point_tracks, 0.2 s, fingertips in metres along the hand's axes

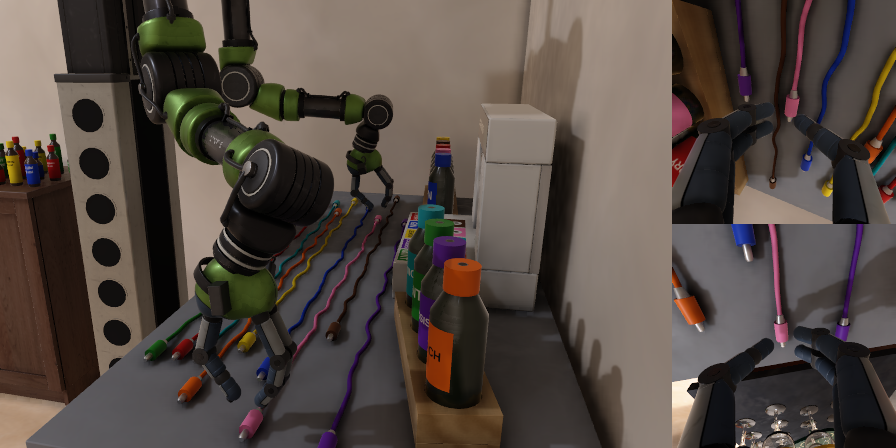R -97 183 579, 10 98 17, 97 -5 -26, 22, tips 0 -20 145, 12 19 146, -12 19 146. L 107 -57 1354, 31 90 31, -93 22 30, 22, tips 0 20 145, 12 -19 146, -12 -19 146. Base. Camera 396, 0 -96 -29
0: (233.9, 283.3, 0.559)
1: (230.8, 386.4, 0.584)
2: (265.3, 387.4, 0.573)
3 thumb: (0.000, -0.020, 0.145)
4 index: (0.012, 0.019, 0.146)
5 middle: (-0.012, 0.019, 0.146)
10: (362.4, 158.0, 1.318)
11: (368.3, 202.9, 1.361)
12: (383.5, 199.3, 1.348)
13 thumb: (0.000, 0.020, 0.145)
14 index: (0.012, -0.019, 0.146)
15 middle: (-0.012, -0.019, 0.146)
base: (0.000, 0.000, 0.000)

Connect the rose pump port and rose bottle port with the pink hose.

0: (238.4, 291.3, 0.565)
1: (232.7, 392.5, 0.590)
2: (267.0, 394.5, 0.580)
4 index: (0.012, 0.019, 0.147)
5 middle: (-0.012, 0.019, 0.147)
10: (364.9, 162.4, 1.315)
11: (367.4, 207.4, 1.360)
12: (382.9, 205.0, 1.348)
